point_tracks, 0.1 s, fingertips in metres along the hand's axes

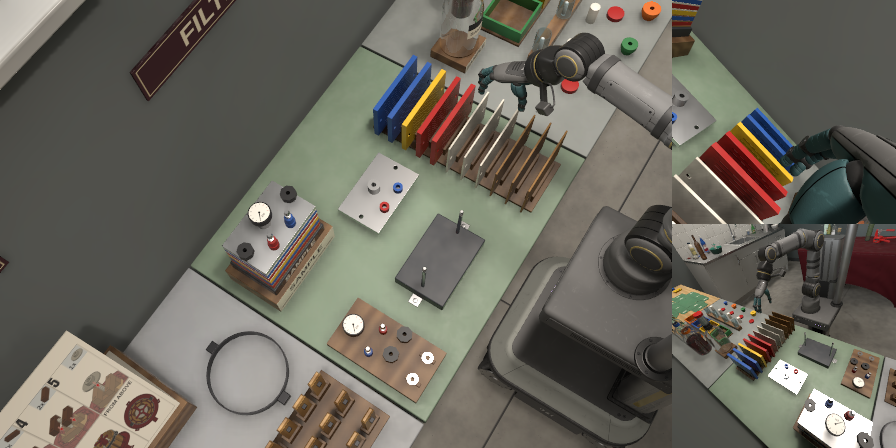R 324 -247 1337, 8 38 92, -83 -49 28, 71, tips 13 -3 105, 18 80 106, 3 82 105. Base. Camera 2215, -8 -38 -92
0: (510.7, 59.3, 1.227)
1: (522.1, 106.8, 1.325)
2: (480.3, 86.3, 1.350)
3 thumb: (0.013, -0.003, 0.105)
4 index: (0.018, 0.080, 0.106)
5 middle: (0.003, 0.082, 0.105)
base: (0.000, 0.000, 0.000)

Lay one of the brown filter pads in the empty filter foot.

0: (515.5, 65.9, 1.244)
1: (520.1, 111.0, 1.344)
2: (487.6, 94.6, 1.363)
3 thumb: (0.013, 0.008, 0.105)
4 index: (0.018, 0.070, 0.106)
5 middle: (0.003, 0.070, 0.105)
